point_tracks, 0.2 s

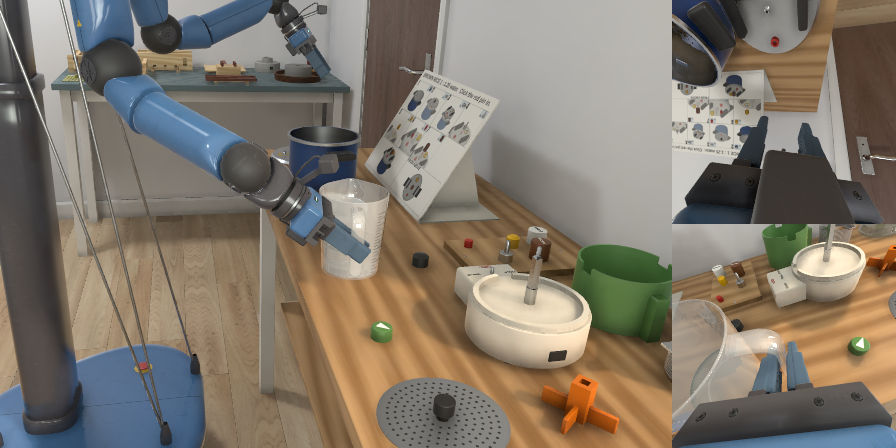R 37 41 998, 78 57 27, 5 37 -93, 13. L -33 -419 1697, 57 77 27, 7 -37 92, 45. Base. Camera 488, 5 -93 -37
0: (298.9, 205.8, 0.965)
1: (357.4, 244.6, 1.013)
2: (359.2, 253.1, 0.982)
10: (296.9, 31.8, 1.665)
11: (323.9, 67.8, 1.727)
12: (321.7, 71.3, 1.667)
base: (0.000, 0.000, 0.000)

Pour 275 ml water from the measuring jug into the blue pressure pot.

0: (298.9, 205.8, 0.965)
1: (357.8, 246.2, 1.007)
2: (358.8, 251.3, 0.989)
10: (296.8, 31.8, 1.665)
11: (323.9, 67.8, 1.727)
12: (321.7, 71.3, 1.667)
